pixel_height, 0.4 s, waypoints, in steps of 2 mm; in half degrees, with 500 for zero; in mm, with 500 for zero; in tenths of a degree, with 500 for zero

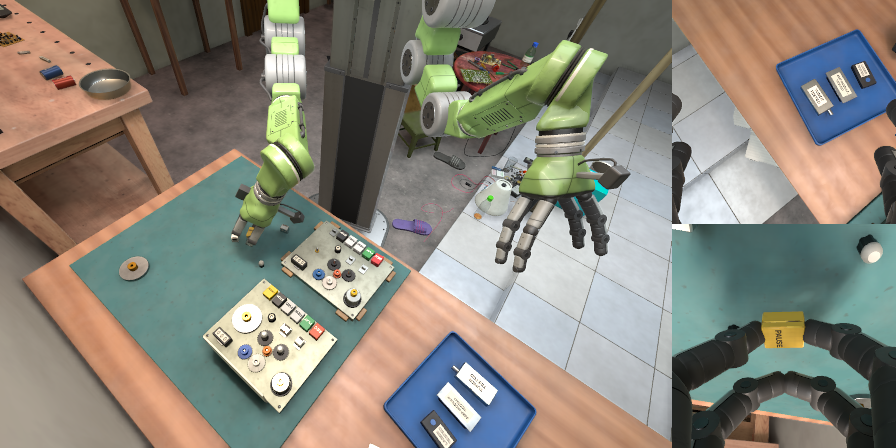R -161 609 433, -42 90 6, -16 0 -99, 19, tips 18 -17 146, 18 18 145, -18 5 141, -18 -5 141. L 367 398 265, 15 77 -62, -97 0 -24, 126, tips 18 74 147, 18 -74 147, -18 -74 147, -18 74 147. Base. Camera 1518, 6 80 60, 100 -8 0

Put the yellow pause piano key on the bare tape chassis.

R307220455500542499485t500525488i500464481m500478487r500522487 L550251560500500500500 B500500500
